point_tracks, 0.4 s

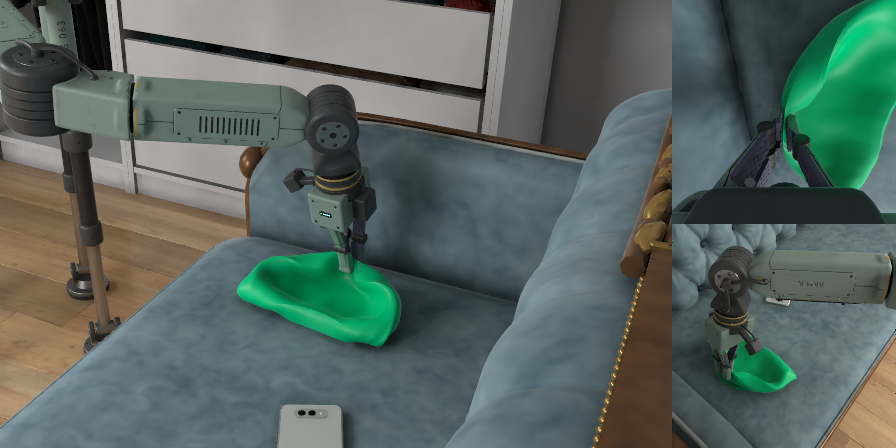R 19 51 1256, 10 75 66, -48 62 -63, 3. Camera 698, 2 -88 -48
0: (339.7, 194.8, 1.177)
1: (351.6, 253.1, 1.263)
2: (344.0, 263.5, 1.248)

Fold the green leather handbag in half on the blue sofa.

0: (340.0, 199.6, 1.181)
1: (352.6, 256.6, 1.268)
2: (344.5, 267.8, 1.252)
